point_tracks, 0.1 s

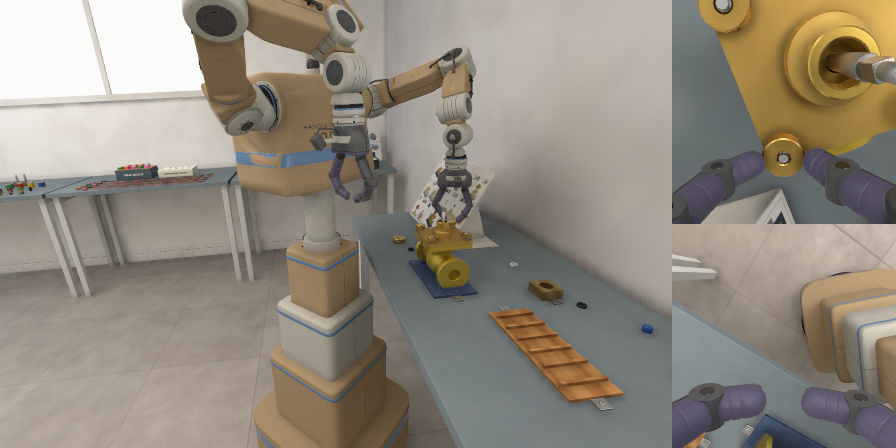R 32 -46 681, 5 94 34, -61 -24 76, 18, tips 0 -18 131, 0 17 131. L 341 -19 1000, 4 94 34, -98 -2 19, 23, tips 0 20 145, 0 -19 146. Base. Camera 504, -5 -94 -34
0: (348.8, 138.8, 0.640)
1: (357.3, 201.9, 0.666)
2: (345.0, 198.2, 0.695)
3: (0.000, -0.018, 0.131)
4: (0.000, 0.017, 0.131)
10: (453.7, 176.6, 0.959)
11: (443.0, 216.6, 1.004)
12: (458.2, 216.9, 0.996)
13: (0.000, 0.020, 0.145)
14: (0.000, -0.019, 0.146)
base: (0.000, 0.000, 0.000)

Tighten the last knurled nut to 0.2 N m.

0: (348.6, 138.8, 0.640)
1: (357.0, 201.8, 0.666)
2: (344.7, 198.2, 0.695)
3: (0.000, -0.019, 0.131)
10: (453.5, 174.5, 0.958)
11: (442.8, 215.7, 0.995)
12: (458.5, 213.9, 1.002)
13: (0.000, 0.023, 0.145)
14: (0.000, -0.022, 0.147)
